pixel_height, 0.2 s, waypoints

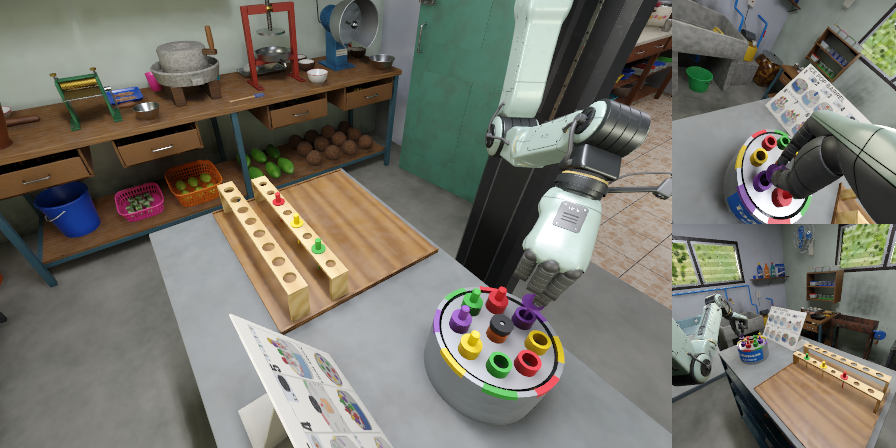R 333 444 345, 0 100 0, -59 0 -81, 1, tips 20 41 149, 21 69 151, 8 54 76, -13 52 67. Camera 648, 0 65 76, 100 0 0

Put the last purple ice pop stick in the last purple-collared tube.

R534300179499500500499t501510497i502490497m500500500r500499500
